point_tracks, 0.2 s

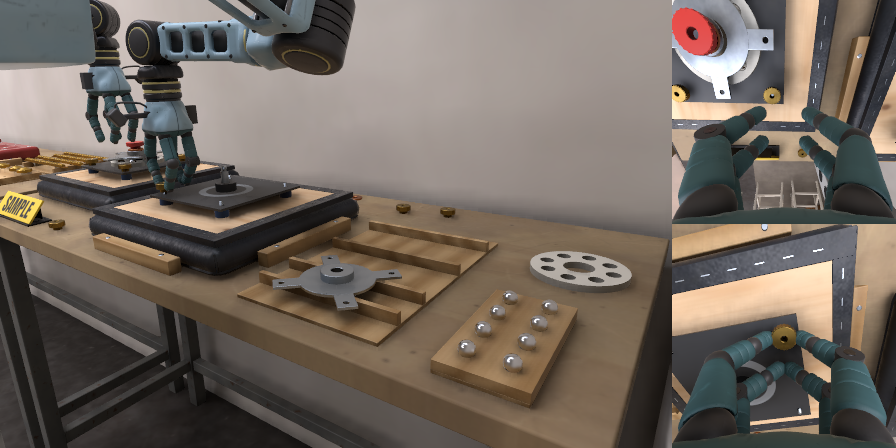R -277 -75 828, 3 95 30, -68 -20 70, 19, tips 18 -17 130, 19 18 131, -19 7 127, -19 -6 127. L -452 -183 990, 3 96 29, 80 16 -58, 36, tips 18 26 131, 19 -26 131, -19 -26 131, -19 26 131. Base. Camera 255, -3 -95 -30
0: (163.9, 107.8, 0.792)
1: (178.6, 181.1, 0.814)
2: (168.4, 178.0, 0.842)
3: (0.018, -0.017, 0.130)
4: (0.019, 0.018, 0.131)
5: (-0.019, 0.007, 0.127)
6: (-0.019, -0.006, 0.127)
10: (105.0, 72.6, 0.955)
11: (122.1, 134.6, 0.974)
12: (107.5, 133.2, 1.006)
13: (0.018, 0.026, 0.131)
14: (0.019, -0.026, 0.131)
15: (-0.019, -0.026, 0.131)
16: (-0.019, 0.026, 0.131)
base: (0.000, 0.000, 0.000)

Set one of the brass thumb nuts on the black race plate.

0: (164.6, 108.8, 0.790)
1: (176.3, 181.7, 0.817)
2: (172.1, 179.6, 0.835)
3: (0.018, 0.005, 0.120)
4: (0.019, -0.016, 0.112)
5: (-0.019, -0.013, 0.115)
6: (-0.019, 0.014, 0.115)
10: (105.1, 72.6, 0.955)
11: (122.2, 134.6, 0.974)
12: (107.6, 133.2, 1.006)
16: (-0.019, 0.025, 0.131)
